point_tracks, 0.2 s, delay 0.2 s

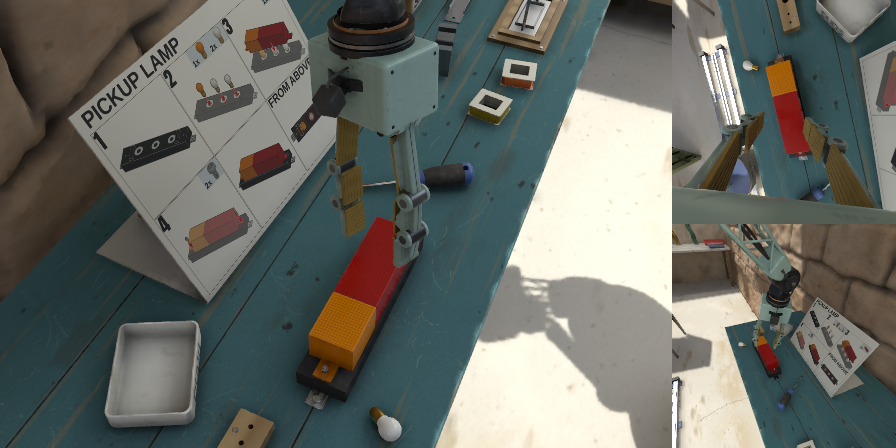R 51 8 887, 6 82 57, -67 -38 63, 78. Camera 801, 0 -67 -75
0: (374.2, 142.3, 0.819)
1: (406.7, 245.6, 0.857)
2: (349.7, 214.3, 0.918)

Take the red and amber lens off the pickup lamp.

0: (370.7, 179.6, 0.799)
1: (404.4, 265.9, 0.870)
2: (332.2, 238.1, 0.902)
